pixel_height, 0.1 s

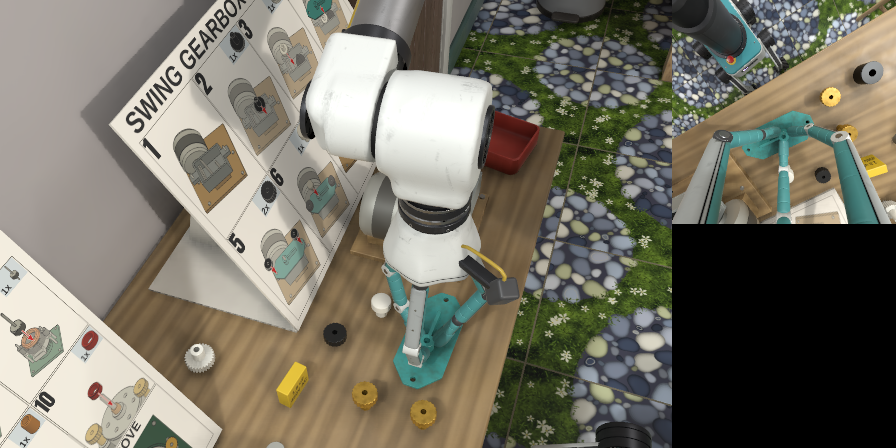R 55 631 391, 0 100 0, -99 0 -15, 10, tips 0 -12 199, 10 6 199, -10 5 199. Camera 648, -5 75 66, 100 6 0

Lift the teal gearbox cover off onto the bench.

R425341015500500500490t500510497i486493495m514491493
